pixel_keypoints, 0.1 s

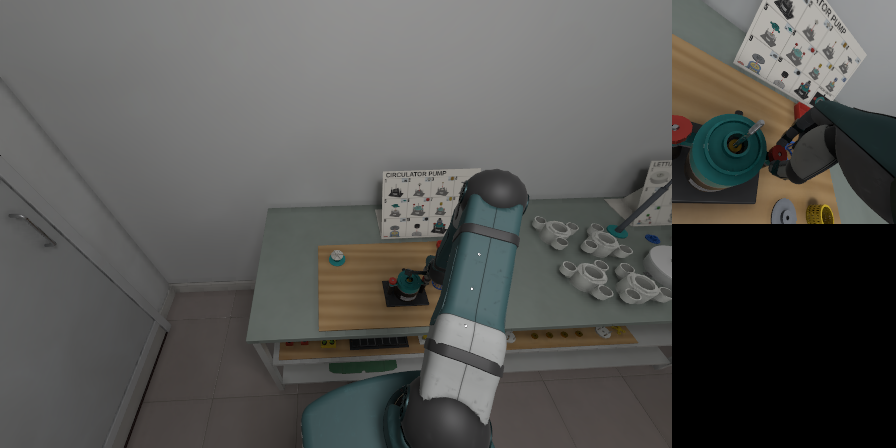R 322 192 1008, 0 69 73, 37 -68 64, 10, tips 12 29 124, 17 63 125, 5 45 77. Camera 1739, 0 -68 -73

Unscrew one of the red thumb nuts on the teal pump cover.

R597549500588582503589576497t500519495i503482493m500500500
